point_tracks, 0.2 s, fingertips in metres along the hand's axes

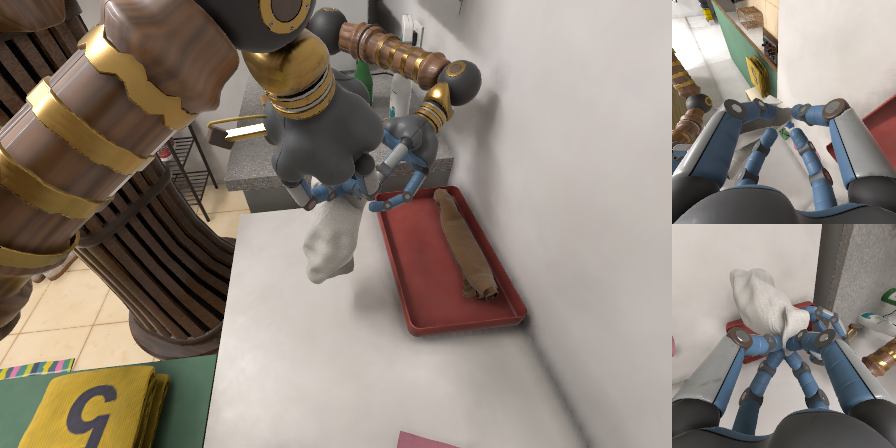R 12 -62 446, 23 31 92, 65 -75 9, 9, tips 0 -15 175, 15 1 174, -1 14 174, -10 -1 173. L 57 -58 614, -65 76 3, 5 1 100, 36, tips 0 28 179, 28 0 178, 0 -28 178, -28 0 179. Base. Camera 1419, -5 -68 -74
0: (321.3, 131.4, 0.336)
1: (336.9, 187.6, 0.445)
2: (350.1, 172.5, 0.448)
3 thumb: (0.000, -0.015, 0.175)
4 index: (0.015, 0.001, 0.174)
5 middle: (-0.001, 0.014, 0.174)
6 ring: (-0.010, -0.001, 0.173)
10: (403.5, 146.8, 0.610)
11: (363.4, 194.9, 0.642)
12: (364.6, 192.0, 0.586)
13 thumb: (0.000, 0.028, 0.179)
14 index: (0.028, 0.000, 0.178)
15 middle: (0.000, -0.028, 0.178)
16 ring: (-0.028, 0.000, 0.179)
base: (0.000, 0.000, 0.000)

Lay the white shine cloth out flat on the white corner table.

0: (321.3, 131.7, 0.335)
1: (339.0, 185.4, 0.445)
2: (348.1, 175.1, 0.447)
3 thumb: (0.000, -0.003, 0.168)
4 index: (-0.004, 0.000, 0.163)
5 middle: (0.000, -0.005, 0.162)
6 ring: (0.004, 0.000, 0.163)
10: (402.3, 153.2, 0.614)
11: (361.2, 199.4, 0.647)
12: (363.7, 198.9, 0.591)
13 thumb: (0.000, 0.027, 0.179)
14 index: (0.028, 0.000, 0.179)
15 middle: (0.000, -0.028, 0.179)
16 ring: (-0.028, 0.000, 0.178)
